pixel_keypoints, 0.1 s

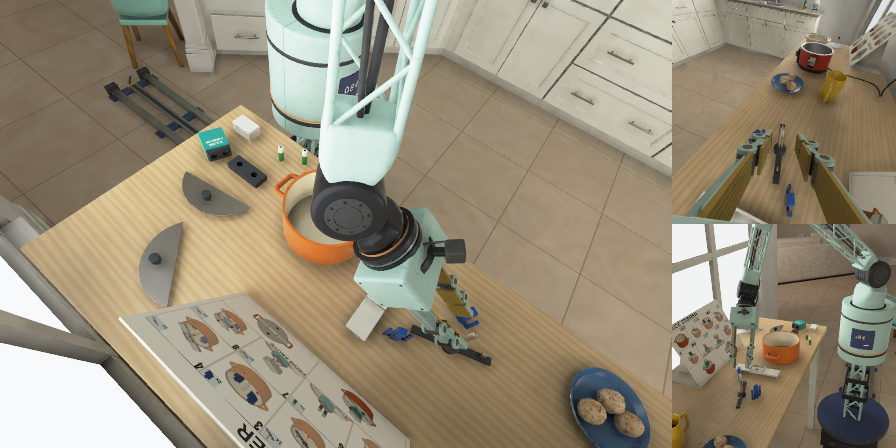R 209 172 557, 57 61 54, -37 78 -49, 45. Base. Camera 1539, 12 -49 -86

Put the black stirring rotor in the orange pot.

R592595506
